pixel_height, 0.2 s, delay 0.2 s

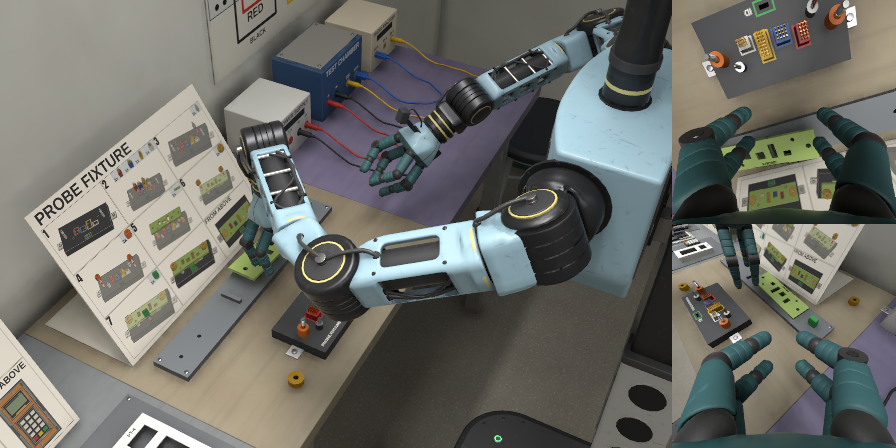R 73 966 1201, -77 57 -29, -36 0 93, 25, tips 19 -20 131, 19 20 131, -19 21 131, -19 -21 131. L -98 995 1034, 7 99 -7, -73 1 -69, 68, tips 19 42 131, 19 -42 131, -19 -42 131, -19 42 131. Base. Camera 1080, 0 67 74, 100 0 0

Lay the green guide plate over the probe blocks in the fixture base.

R375177114500500500499m500500500r500500500 L269237076502602501501t500500500i500500500m500500500r500500500 B500500500
